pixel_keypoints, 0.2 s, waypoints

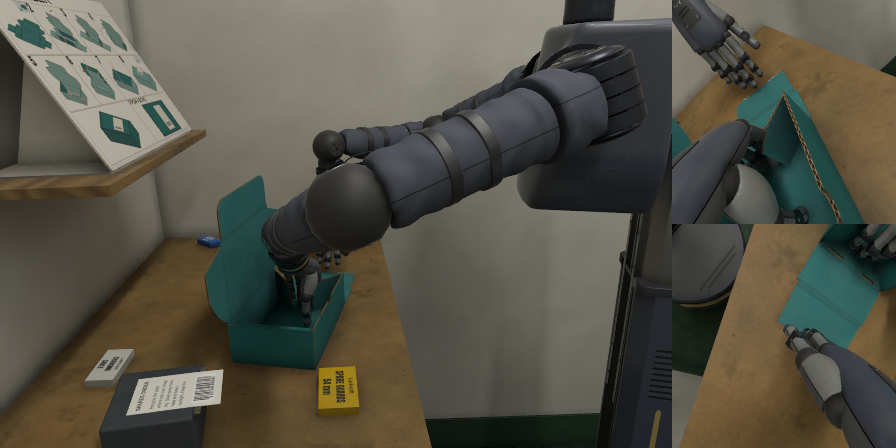R 20 18 1265, 23 53 81, -23 84 -49, 30, tips 55 104 74, 27 143 96, 4 156 99, -17 145 98, -39 121 88. L -49 168 1006, 4 95 32, -15 32 -94, 53, tips 15 -11 124, 21 -80 125, 4 -80 125, -12 -81 122, -28 -83 109. Base. Camera 487, -4 -95 -31

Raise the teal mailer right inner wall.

R495470515506498514504520516t500500500i500500500m500498502r500500500l500502497 L471552503471649505477625500t499496500i499500500m500499501r500500500l500500500 B500500500
